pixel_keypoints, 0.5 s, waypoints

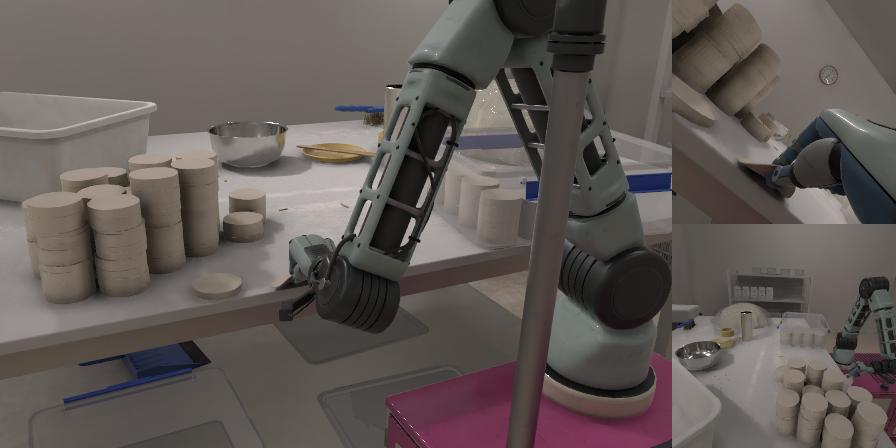R -61 76 941, -24 43 87, -29 -89 36, 0, tips 12 34 106, 14 45 106, 5 36 63, -8 34 56, -18 33 50. Camera 421, 1 -94 -35

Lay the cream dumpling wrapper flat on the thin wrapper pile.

R464450518452527506449511508t501510497i502491497m500500495r500500497l501500497
